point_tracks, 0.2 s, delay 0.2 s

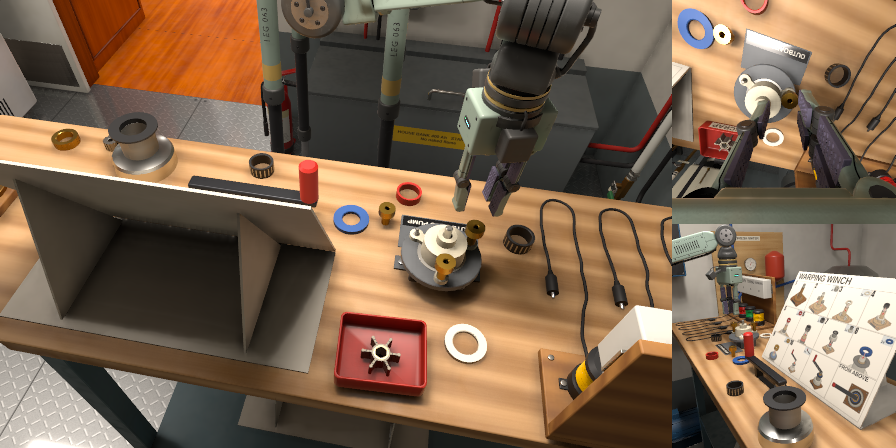R 181 -36 624, -2 64 77, 99 -8 9, 33. Base. Camera 587, 2 -64 -77
0: (503.9, 119.3, 0.532)
1: (457.1, 196.3, 0.622)
2: (496.9, 193.3, 0.627)
base: (0.000, 0.000, 0.000)

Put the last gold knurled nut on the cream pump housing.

0: (458.8, 114.2, 0.561)
1: (429.6, 199.3, 0.638)
2: (448.6, 175.1, 0.668)
